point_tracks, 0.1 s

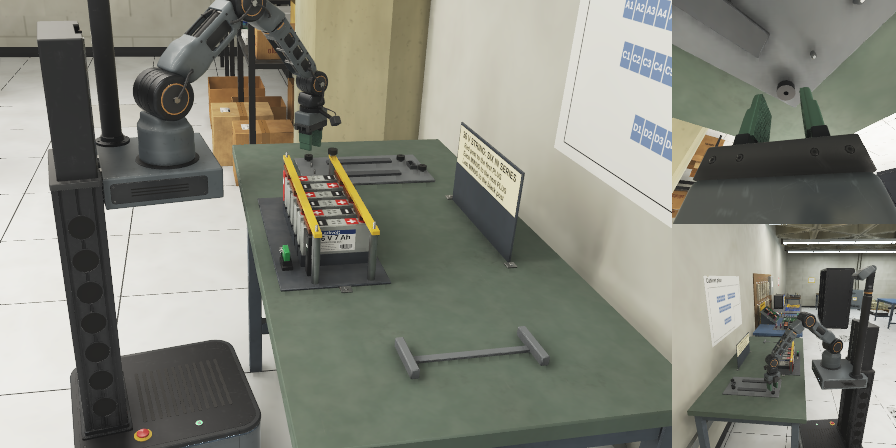R -76 -240 2102, -4 91 42, -55 33 -77, 38. Base. Camera 739, 4 -90 -42
0: (310.4, 103.5, 2.052)
1: (315.0, 140.4, 2.124)
2: (303.8, 145.1, 2.080)
base: (0.000, 0.000, 0.000)

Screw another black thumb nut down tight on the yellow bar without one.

0: (310.2, 103.9, 2.052)
1: (314.8, 140.7, 2.125)
2: (303.6, 145.5, 2.080)
